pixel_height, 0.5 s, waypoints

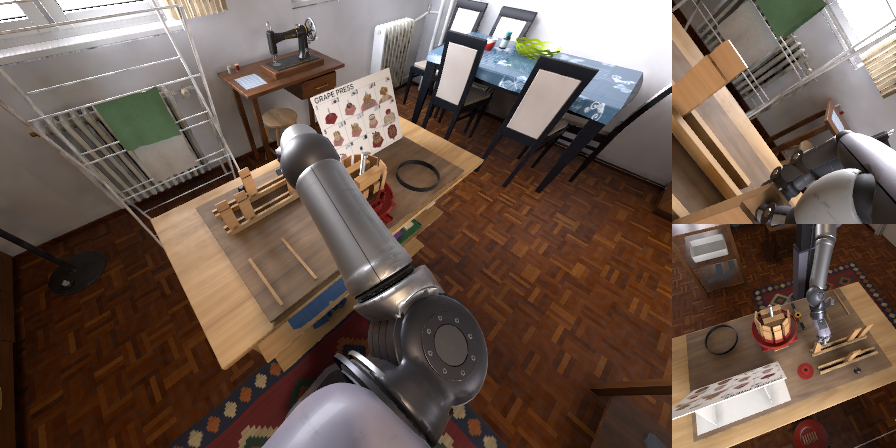R -167 533 641, -3 99 17, -65 -14 74, 4, tips 12 30 104, 19 47 106, 5 48 105, -8 31 53. Base. Head -46 53. Camera 684, 0 80 60, 100 0 0

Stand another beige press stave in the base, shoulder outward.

R318135309498475505496t502513496i499494497m500494497r500500499 B500500500
